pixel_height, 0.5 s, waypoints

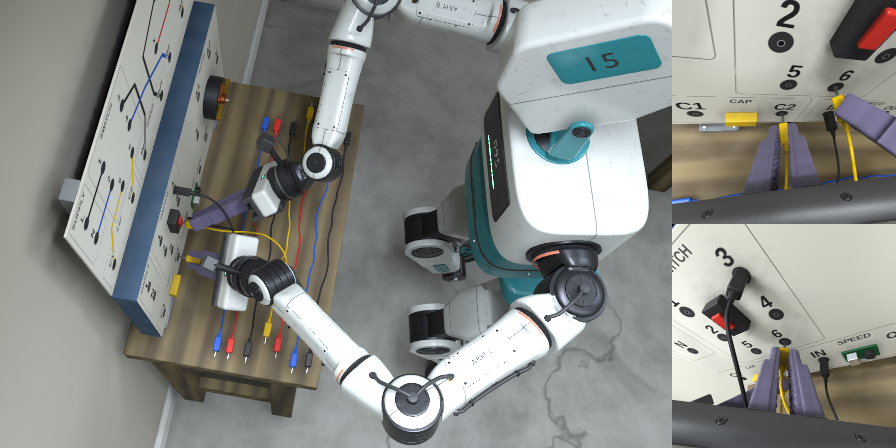R -154 1301 485, -85 47 -25, 13 64 76, 12. L -162 1365 429, -57 74 36, 15 -34 93, 12. Camera 1464, 7 93 35, 100 -7 0

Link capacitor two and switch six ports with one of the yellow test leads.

R194219164500500501495 L191259100500500500494
